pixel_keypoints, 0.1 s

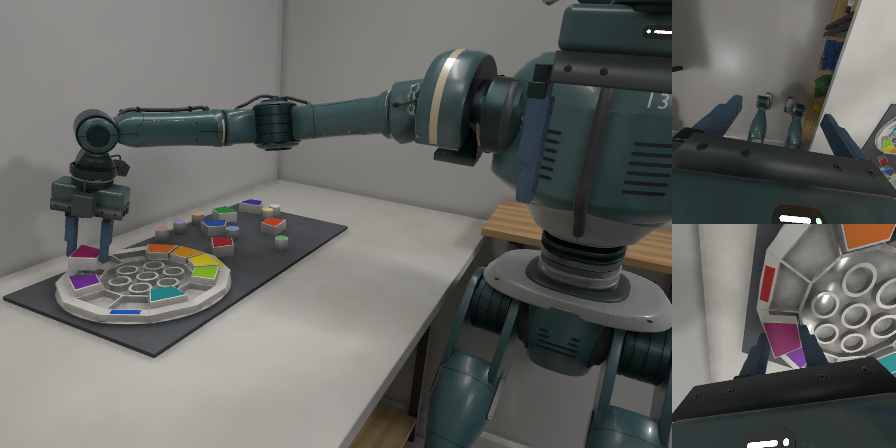R -424 47 904, -20 93 30, 98 17 15, 41. L 191 -15 357, -7 94 32, -85 -23 48, 110. Base. Camera 1215, 7 -94 -32

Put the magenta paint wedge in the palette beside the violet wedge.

R257445502237541503268548502 L829181500 B500500500
